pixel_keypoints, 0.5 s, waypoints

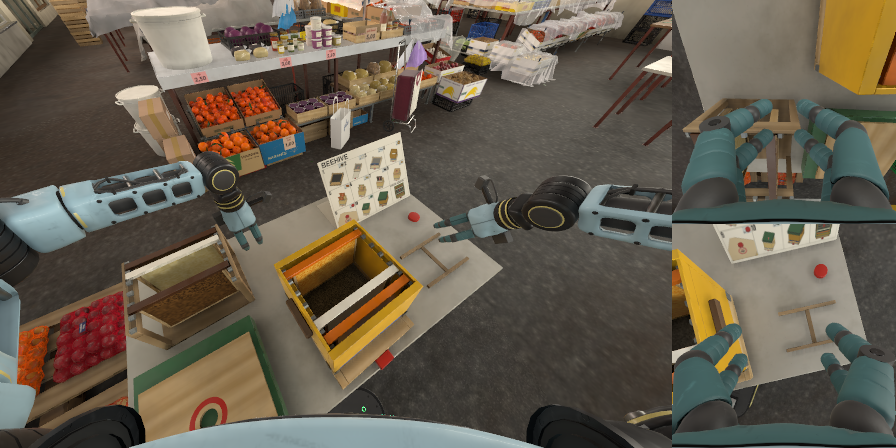R 310 7 570, -18 18 97, 94 -27 22, 84, tips 19 -50 131, 19 50 131, -19 50 131, -19 -50 131. L -237 39 616, 1 64 77, 56 63 -53, 24, tips 19 20 131, 19 -20 131, -19 -20 131, -19 20 131. Base. Head 0 50. Camera 1520, 0 -64 -77

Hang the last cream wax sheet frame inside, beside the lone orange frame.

R661488500602512498637494501t500500500i500500500m500501499r500499500 L309476504340530500336511507t500500500i500500500m500500500r500500500 B500500500
